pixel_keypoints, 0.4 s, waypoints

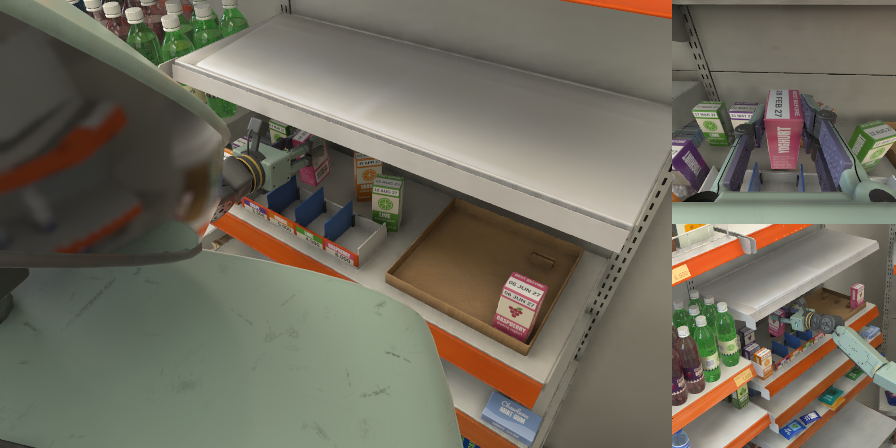R -56 -151 915, 57 -43 70, 82 36 -45, 37. Base. Camera 1417, -4 -75 -67

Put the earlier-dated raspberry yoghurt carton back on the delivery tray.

R444426428472384440497396443
